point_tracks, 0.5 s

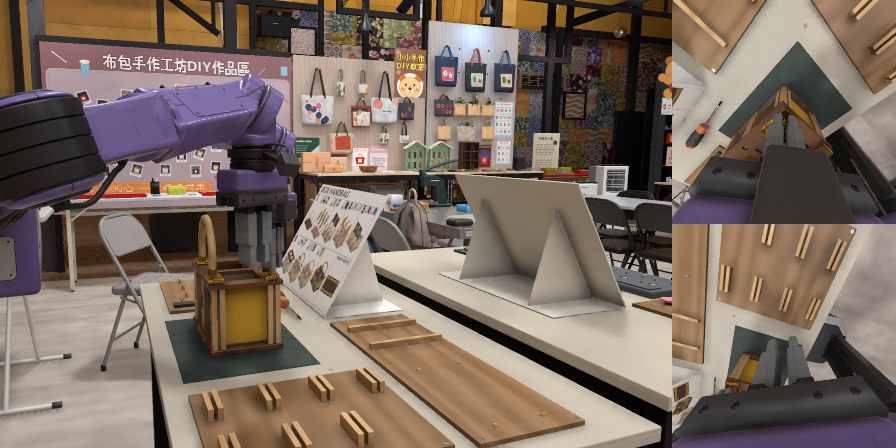R -118 44 806, 0 99 13, -63 10 -77, 15. L -116 67 1012, 0 99 13, -56 11 -82, 8. Base. Camera 363, 0 -99 -14
0: (251.7, 170.2, 0.790)
1: (262.2, 252.0, 0.819)
2: (244.0, 255.5, 0.792)
10: (269.7, 193.9, 0.996)
11: (265.7, 261.3, 1.001)
12: (275.7, 258.8, 1.023)
base: (0.000, 0.000, 0.000)

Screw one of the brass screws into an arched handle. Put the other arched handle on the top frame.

0: (251.7, 170.2, 0.790)
1: (262.1, 252.0, 0.819)
2: (243.9, 255.5, 0.792)
10: (270.6, 193.1, 0.996)
11: (268.0, 260.2, 1.004)
12: (275.2, 258.4, 1.020)
